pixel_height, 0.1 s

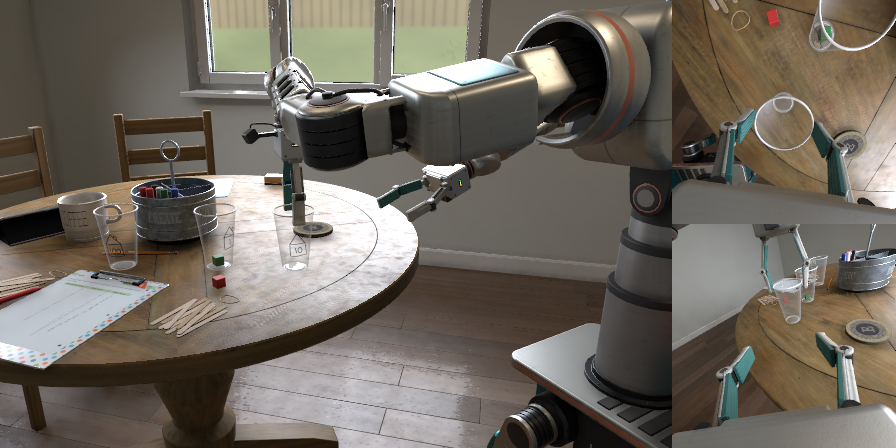R 136 376 1211, -82 34 -46, -49 0 87, 104. L -91 354 1121, 0 100 0, -25 0 97, 96. Camera 481, 0 32 95, 100 1 0

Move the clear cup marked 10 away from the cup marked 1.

R396207105 L293211126500500500499
